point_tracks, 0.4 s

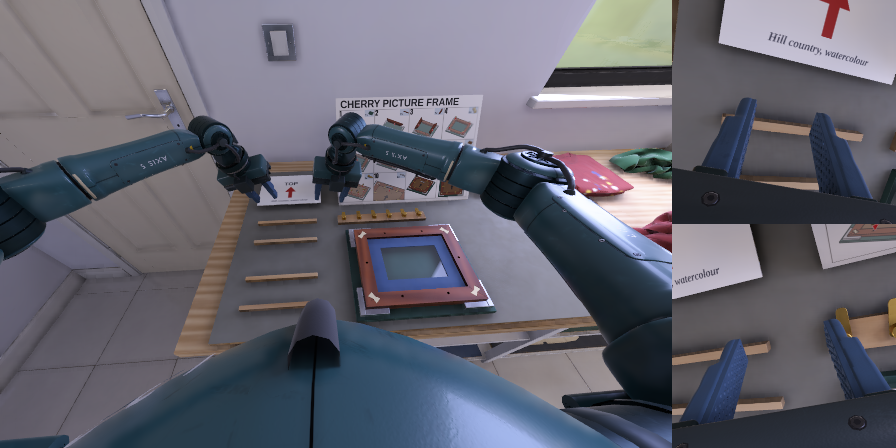R -17 -77 618, -19 49 85, 98 7 18, 58. L -194 -77 612, 22 44 87, 97 -22 -14, 41. Base. Head -4 48. Camera 1321, 0 -67 -74
0: (337.6, 164.3, 0.516)
1: (314.6, 193.8, 0.611)
2: (342.5, 196.5, 0.625)
10: (237.7, 165.4, 0.508)
11: (274.5, 192.0, 0.608)
12: (253.8, 197.3, 0.616)
base: (0.000, 0.000, 0.000)
head: (-0.068, 0.834)

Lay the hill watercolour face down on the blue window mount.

0: (317.3, 163.7, 0.569)
1: (299.4, 188.8, 0.668)
2: (325.3, 191.1, 0.683)
10: (231.0, 167.5, 0.562)
11: (265.7, 189.7, 0.665)
12: (246.9, 194.5, 0.673)
